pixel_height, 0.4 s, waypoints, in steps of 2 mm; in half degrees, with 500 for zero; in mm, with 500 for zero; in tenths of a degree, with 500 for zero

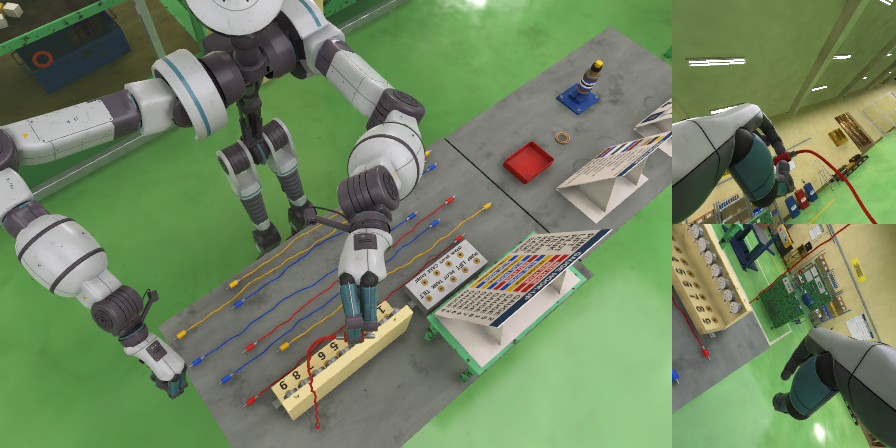R -419 1256 233, -17 90 -39, 85 -7 -52, 13, tips 21 34 153, 23 81 155, 9 54 93. L 28 704 192, -1 47 -88, 1 88 47, 2, tips 24 -41 133, 27 -71 135, 9 -56 79. Base. Camera 1580, 0 88 48, 100 0 0

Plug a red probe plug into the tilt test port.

R166386162500500500501t500499501i500500500m500500500 L356342438500500500498t501495498i501504498m500500500 B500500500
